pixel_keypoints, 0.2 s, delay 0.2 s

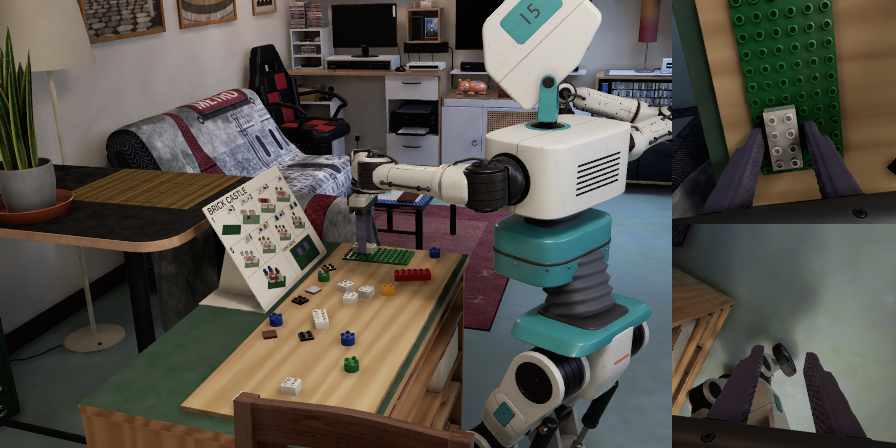R 646 -127 2116, 5 94 33, 100 -5 -1, 44. L 85 63 2128, 4 94 33, -33 32 -88, 44. Base. Camera 803, -4 -94 -33

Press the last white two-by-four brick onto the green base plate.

R722374500 L526465495524528495530517496 B500500500
